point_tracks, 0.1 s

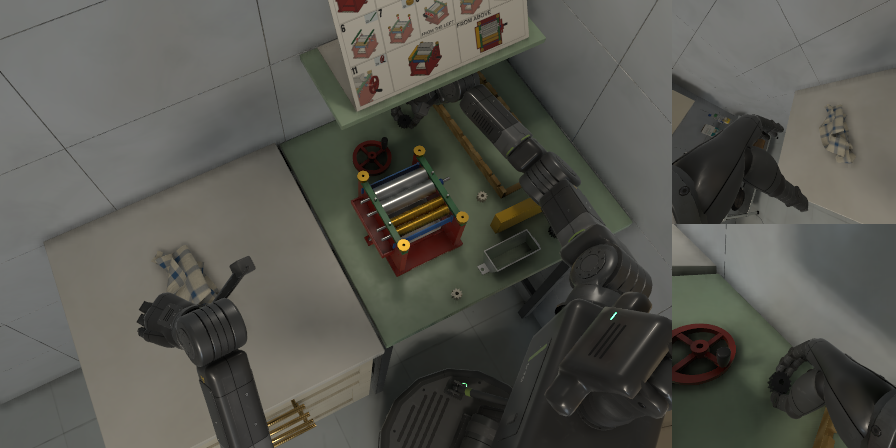R 179 -273 1550, -8 53 85, -72 -62 31, 28, tips 15 24 124, 24 66 125, 6 67 125, -9 40 59, -21 40 53. L -239 165 969, 3 42 91, 89 40 -22, 96, tips 15 12 123, 21 -106 124, 4 -106 125, -13 -107 122, -28 -104 102. Base. Camera 1329, -3 -42 -91
0: (412.8, 84.9, 1.448)
1: (410.8, 123.4, 1.542)
2: (397.0, 113.1, 1.557)
3: (0.015, 0.024, 0.124)
4: (0.024, 0.066, 0.125)
5: (0.006, 0.067, 0.125)
6: (-0.009, 0.040, 0.059)
7: (-0.021, 0.040, 0.053)
10: (166.9, 302.9, 0.860)
11: (218.6, 340.4, 0.956)
12: (158.9, 309.3, 0.981)
13: (0.015, 0.012, 0.123)
14: (0.021, -0.106, 0.124)
15: (0.004, -0.106, 0.125)
16: (-0.013, -0.107, 0.122)
17: (-0.028, -0.104, 0.102)
base: (0.000, 0.000, 0.000)

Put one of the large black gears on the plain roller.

0: (412.8, 84.9, 1.448)
1: (408.6, 121.7, 1.545)
2: (399.1, 114.7, 1.555)
3: (0.018, 0.050, 0.116)
4: (0.022, 0.053, 0.121)
5: (0.006, 0.055, 0.120)
6: (-0.009, 0.041, 0.057)
7: (-0.021, 0.041, 0.052)
10: (166.9, 302.9, 0.860)
11: (218.6, 340.4, 0.956)
12: (158.9, 309.3, 0.982)
